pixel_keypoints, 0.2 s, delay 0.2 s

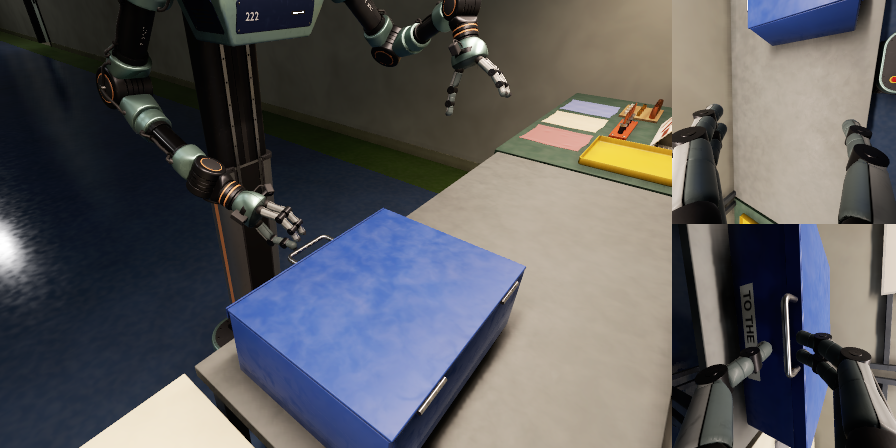R -92 31 848, 82 57 -5, 35 -58 -74, 26, tips 0 -22 145, 12 21 147, -12 21 147. L 345 -305 974, 17 99 4, -66 8 75, 126, tips 0 75 146, 12 -74 147, -12 -74 147. Base. Camera 1458, 0 -84 -54

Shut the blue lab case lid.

R402463483443528501454492463t500475500i500525500m500525500 L630243500612328500666300500t500500499i500501500m500500500 B500500500
